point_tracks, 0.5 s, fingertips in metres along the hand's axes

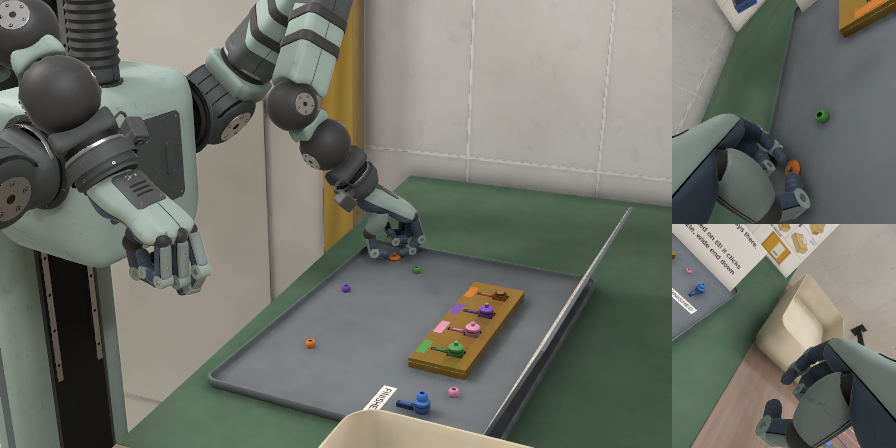R -153 63 871, 2 93 37, 83 18 -52, 10, tips 14 23 90, 14 56 92, 6 36 62, -8 34 55. L 84 50 1367, 1 93 36, -96 11 -26, 5, tips 14 -26 90, 15 -50 91, 5 -36 61, -8 -34 55. Base. Camera 549, -1 -93 -36
0: (155.5, 166.8, 0.827)
1: (155.5, 288.3, 0.879)
2: (180.1, 295.6, 0.863)
3 thumb: (0.014, 0.023, 0.090)
4 index: (0.014, 0.056, 0.092)
5 middle: (0.006, 0.036, 0.062)
6 ring: (-0.008, 0.034, 0.055)
10: (394.7, 178.2, 1.323)
11: (385.5, 258.8, 1.363)
12: (402.0, 256.7, 1.370)
13 thumb: (0.014, -0.026, 0.090)
14 index: (0.015, -0.050, 0.091)
15 middle: (0.005, -0.036, 0.061)
16 ring: (-0.008, -0.034, 0.055)
base: (0.000, 0.000, 0.000)

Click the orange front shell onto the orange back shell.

0: (155.5, 166.9, 0.827)
1: (155.3, 288.4, 0.879)
2: (180.2, 295.8, 0.863)
4 index: (0.014, 0.056, 0.091)
5 middle: (0.006, 0.036, 0.061)
10: (394.6, 172.7, 1.320)
11: (387.1, 253.4, 1.361)
12: (400.3, 251.7, 1.366)
13 thumb: (0.015, -0.028, 0.089)
14 index: (0.016, -0.047, 0.090)
15 middle: (0.005, -0.036, 0.056)
16 ring: (-0.008, -0.034, 0.051)
